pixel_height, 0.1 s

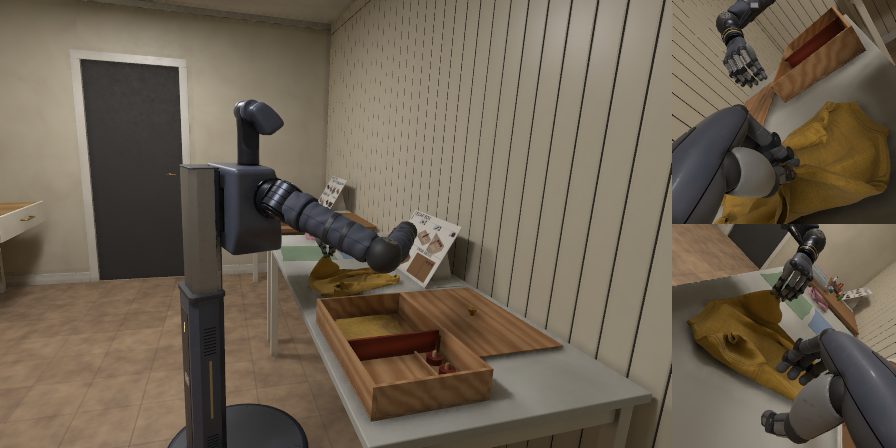R 166 452 1414, -8 96 25, -47 -26 84, 44, tips 15 17 125, 21 77 125, 4 77 125, -12 77 122, -28 79 110. L -25 493 1669, 23 92 -31, -47 39 79, 0, tips 12 -43 124, 22 -50 126, 2 -48 125, -13 -47 122, -28 -49 109. Base. Camera 605, 1 21 98, 100 -4 0

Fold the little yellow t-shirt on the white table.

R375265153500500500499t500500500i500500500m500500500r500500500l500500500 L326253119498498499500t508464480i496523488m503509495r500499500l500500500 B500500500
